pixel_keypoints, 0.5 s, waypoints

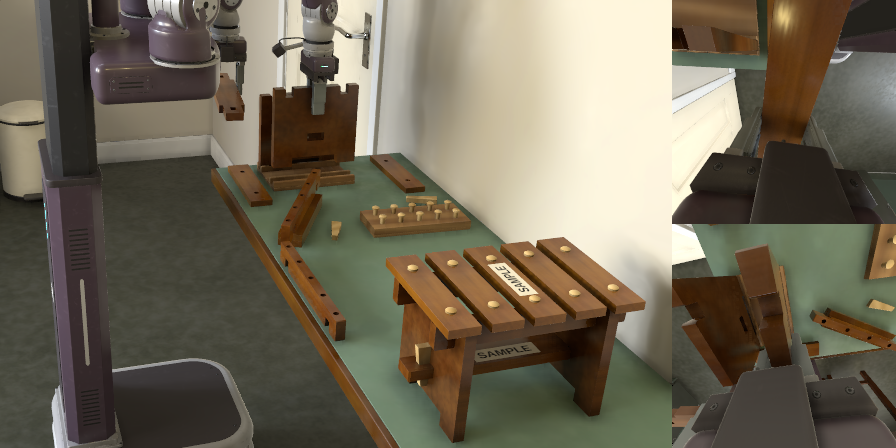R -46 -265 2119, -5 91 42, 35 41 -84, 22. L -265 -321 2229, -6 91 41, -97 4 -22, 57. Base. Camera 842, 5 -91 -42

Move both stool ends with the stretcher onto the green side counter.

R482208488479285484481289493 L389224500375298500403298499
